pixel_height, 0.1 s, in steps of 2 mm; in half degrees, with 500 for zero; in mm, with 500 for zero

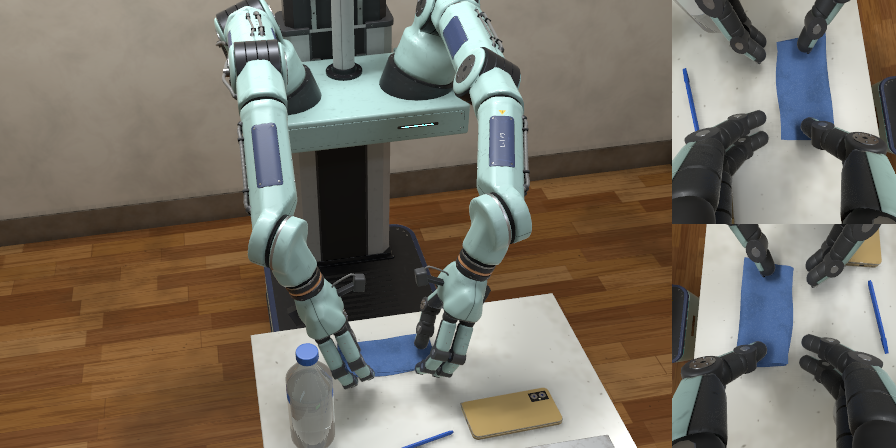R 1 1040 950, 40 92 -3, 13 -9 -99, 44, tips 0 -34 177, 15 32 178, -15 32 178. L 124 1039 963, -38 92 -13, -13 9 99, 44, tips 0 34 177, 15 -32 178, -15 -33 178. Camera 1893, -2 62 79, 100 3 0

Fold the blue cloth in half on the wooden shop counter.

R354359428499500500501t500500500i500500500m500500500 L427352428499500500501t500500500i500500500m500500500
